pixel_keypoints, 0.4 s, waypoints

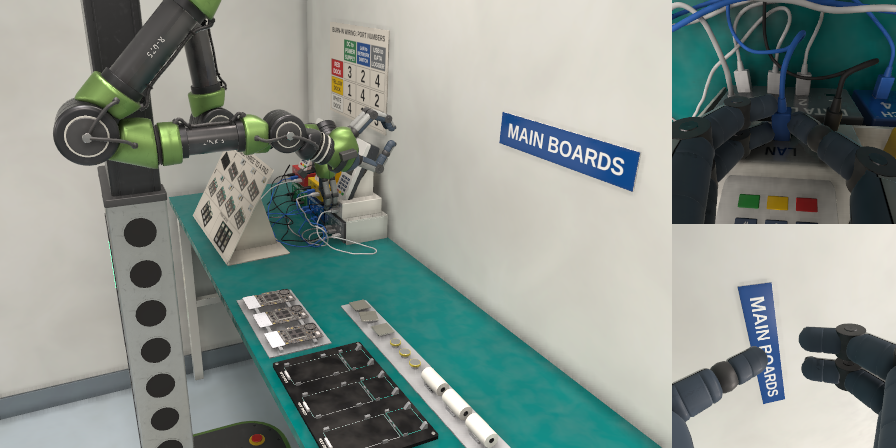R 118 -183 1230, 92 -31 24, -18 -88 -43, 21, tips 0 -20 129, 12 18 131, -12 19 131. L -24 -63 1872, 10 93 36, -33 -31 89, 7, tips 0 11 144, 12 -13 146, -12 -13 146. Base. Camera 1557, 0 -93 -38

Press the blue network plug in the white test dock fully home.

R504389501559381502556348500t500499500i500500500m500500500 L486413499490467497492469502t500485493i500514494m500514494 B500500500
